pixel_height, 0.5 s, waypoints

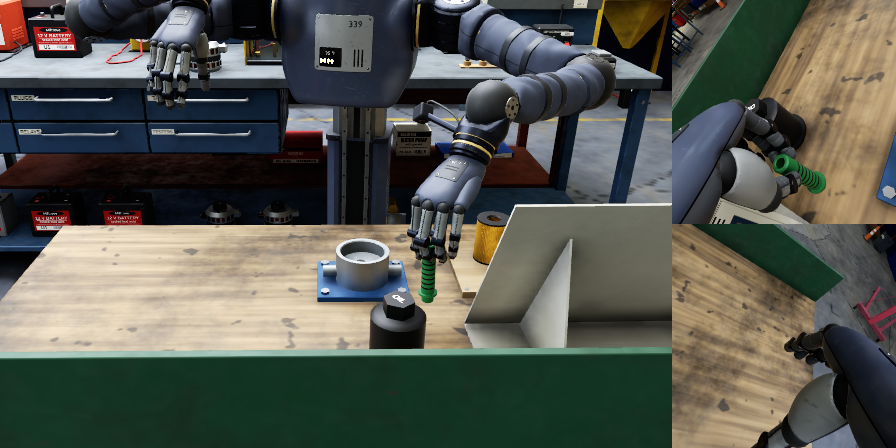R -242 261 1055, 0 100 0, -21 0 -98, 96, tips 15 -12 123, 21 106 124, 4 106 125, -13 107 122, -28 104 102. L 136 423 801, -4 100 -5, 64 7 77, 12, tips 15 -34 124, 21 -61 126, 4 -60 125, -13 -55 122, -28 -57 109. Camera 551, 0 43 90, 100 -1 0

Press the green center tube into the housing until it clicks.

R191091290500500500500 L380194175500500500488t503473488i499518493m500508496r500500500l500500500
